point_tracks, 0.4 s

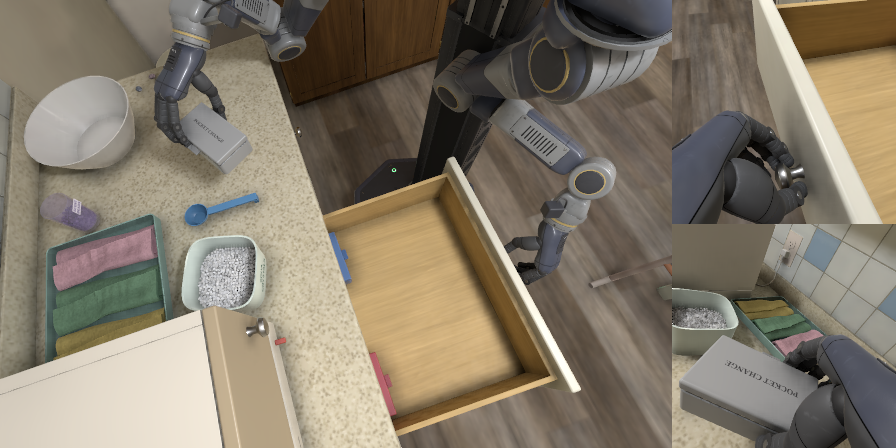R -249 -181 635, 15 64 75, -66 63 -41, 68, tips 15 6 124, 22 89 125, 4 89 125, -12 89 121, -28 85 109. L 369 86 744, -53 28 80, -33 -94 11, 21, tips 22 -31 123, 20 -65 125, 4 -69 126, -12 -62 122, -28 -65 109. Camera 818, -11 -35 -93
0: (168.7, 63.0, 0.545)
1: (220.8, 114.9, 0.653)
2: (182.3, 139.3, 0.618)
3: (0.015, 0.006, 0.124)
4: (0.022, 0.089, 0.125)
5: (0.004, 0.089, 0.125)
6: (-0.012, 0.089, 0.121)
7: (-0.028, 0.085, 0.109)
10: (561.0, 250.4, 0.648)
11: (499.4, 253.2, 0.746)
12: (506.6, 271.2, 0.742)
13: (0.022, -0.031, 0.123)
14: (0.020, -0.065, 0.125)
15: (0.004, -0.069, 0.126)
16: (-0.012, -0.062, 0.122)
17: (-0.028, -0.065, 0.109)

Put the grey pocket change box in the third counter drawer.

0: (200.9, 74.1, 0.492)
1: (249.3, 130.3, 0.597)
2: (216.7, 154.0, 0.566)
3: (0.018, 0.049, 0.115)
4: (0.021, 0.065, 0.123)
5: (0.005, 0.075, 0.123)
6: (-0.012, 0.083, 0.122)
10: (567.5, 247.9, 0.644)
11: (501.1, 242.5, 0.745)
12: (515.4, 277.9, 0.735)
13: (0.015, -0.009, 0.124)
14: (0.021, -0.085, 0.125)
15: (0.004, -0.084, 0.125)
16: (-0.012, -0.085, 0.122)
17: (-0.027, -0.087, 0.109)
